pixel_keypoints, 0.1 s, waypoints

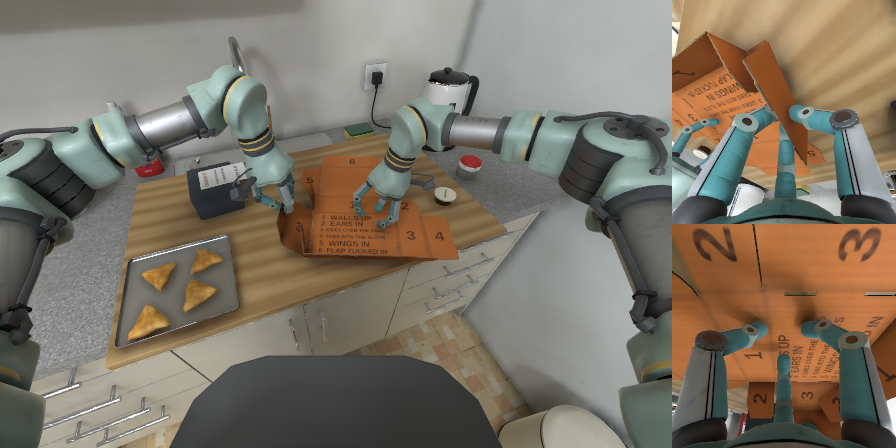R 94 -26 672, -22 66 72, -52 55 -66, 45, tips 0 -30 146, 26 15 146, -27 15 147. L -106 -39 598, 21 66 72, -98 20 10, 1, tips 0 15 143, 6 3 146, -4 2 146. Base. Head 0 47. Camera 526, 0 -68 -73

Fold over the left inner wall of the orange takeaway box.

R553433514543476521528502499t500489501i516509502m496503500 L430405503448473502454471503t500501500i501499500m499499500 B500500500 E499500
